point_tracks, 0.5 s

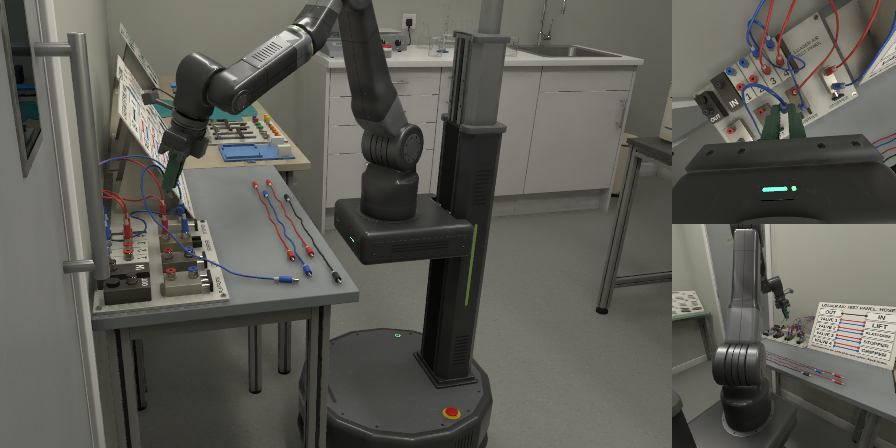R -327 -82 1301, -37 84 41, 17 -37 91, 11. Base. Camera 590, 4 -93 -38
0: (185.8, 127.1, 1.252)
1: (166.1, 184.1, 1.287)
2: (172.4, 179.0, 1.315)
base: (0.000, 0.000, 0.000)

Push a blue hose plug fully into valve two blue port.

0: (146.0, 159.5, 1.165)
1: (119.9, 203.8, 1.229)
2: (128.6, 200.9, 1.245)
